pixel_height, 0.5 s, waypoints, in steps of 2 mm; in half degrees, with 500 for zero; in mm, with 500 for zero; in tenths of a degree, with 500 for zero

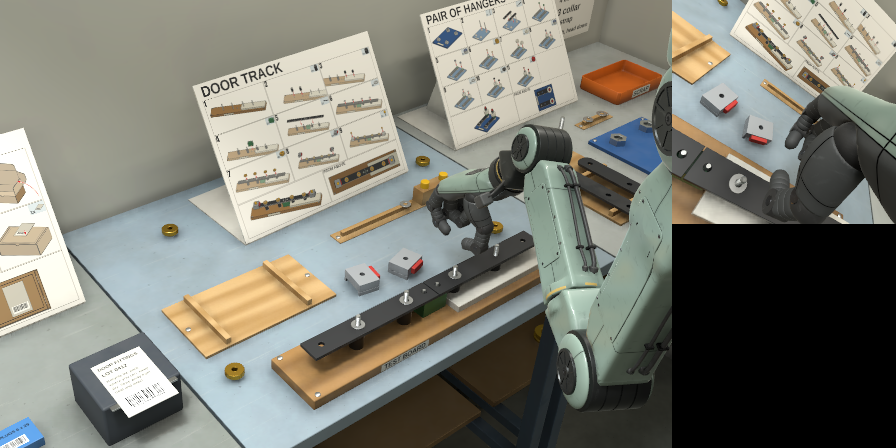R 235 862 1191, 1 100 0, -60 0 80, 18, tips 22 30 129, 23 82 131, 8 52 89, -13 48 80. Base. Camera 1812, 2 57 82, 100 -4 0

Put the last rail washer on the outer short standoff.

R454230454500443501501t500500500i501500500m500500500r500500499 B500500500
